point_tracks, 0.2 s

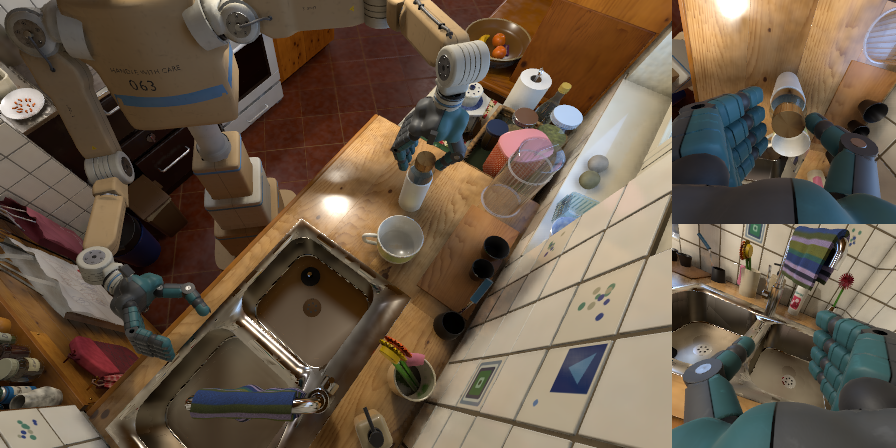R -360 241 758, 84 52 -13, -47 59 -66, 86, tips 0 -58 180, 43 54 183, 14 54 183, -14 54 183, -43 54 183. L 228 -174 835, -2 45 89, 91 37 -17, 58, tips 0 45 180, 43 -39 183, 14 -39 183, -14 -39 183, -43 -39 183. Camera 909, -2 -44 -90
0: (141.7, 297.7, 0.773)
1: (198.0, 308.7, 0.793)
2: (162.5, 345.1, 0.723)
3: (0.000, -0.058, 0.180)
4: (0.043, 0.054, 0.183)
5: (0.014, 0.054, 0.183)
6: (-0.014, 0.054, 0.183)
7: (-0.043, 0.054, 0.183)
10: (437.3, 121.3, 0.728)
11: (438.2, 160.5, 0.828)
12: (409.0, 150.4, 0.842)
13: (0.000, 0.045, 0.180)
14: (0.043, -0.039, 0.183)
15: (0.014, -0.039, 0.183)
16: (-0.014, -0.039, 0.183)
17: (-0.043, -0.039, 0.183)

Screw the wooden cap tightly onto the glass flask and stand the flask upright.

0: (141.8, 297.6, 0.773)
1: (197.9, 308.7, 0.792)
2: (162.5, 345.0, 0.723)
3: (0.000, -0.057, 0.180)
10: (437.5, 121.2, 0.727)
11: (437.9, 160.4, 0.828)
12: (409.5, 150.5, 0.841)
13: (0.000, 0.042, 0.180)
14: (0.043, -0.040, 0.183)
